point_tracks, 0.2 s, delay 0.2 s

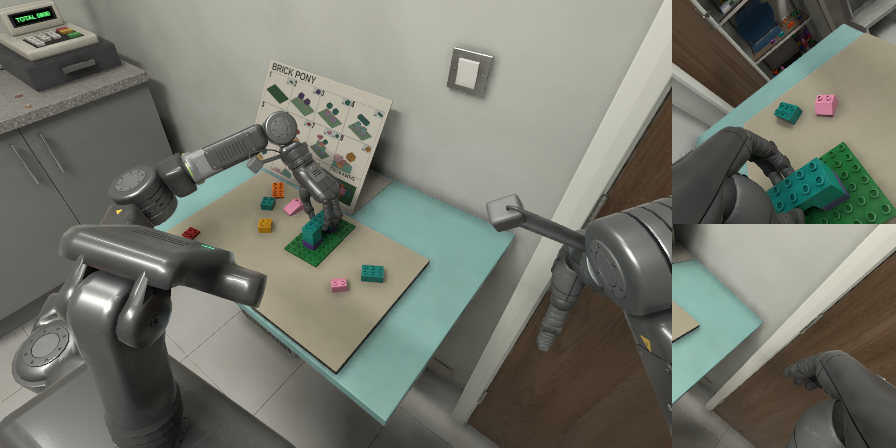R 263 93 458, 1 72 69, 53 -59 61, 96, tips 15 -12 123, 21 106 124, 4 106 125, -13 107 122, -28 104 102. L -37 -10 884, 3 73 68, -81 -38 44, 26, tips 15 -25 124, 23 -67 126, 6 -67 125, -10 -42 56, -22 -42 51. Base. Camera 681, -1 -72 -69
0: (601.6, 229.1, 0.375)
1: (545.1, 338.0, 0.422)
2: (562.5, 268.5, 0.493)
3: (0.015, -0.012, 0.123)
4: (0.021, 0.106, 0.124)
5: (0.004, 0.106, 0.125)
6: (-0.013, 0.107, 0.122)
7: (-0.028, 0.104, 0.102)
10: (315.8, 176.5, 0.802)
11: (311.2, 215.0, 0.894)
12: (327.1, 222.6, 0.874)
13: (0.015, -0.025, 0.124)
14: (0.023, -0.067, 0.126)
15: (0.006, -0.067, 0.125)
16: (-0.010, -0.042, 0.056)
17: (-0.022, -0.042, 0.051)
base: (0.000, 0.000, 0.000)

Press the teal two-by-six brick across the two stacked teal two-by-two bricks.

0: (601.3, 228.0, 0.376)
1: (544.9, 337.0, 0.423)
2: (562.3, 267.7, 0.494)
10: (315.4, 170.2, 0.793)
11: (309.4, 209.3, 0.887)
12: (327.7, 217.9, 0.863)
13: (0.015, -0.022, 0.124)
14: (0.023, -0.070, 0.126)
15: (0.007, -0.070, 0.125)
16: (-0.010, -0.041, 0.056)
17: (-0.021, -0.041, 0.051)
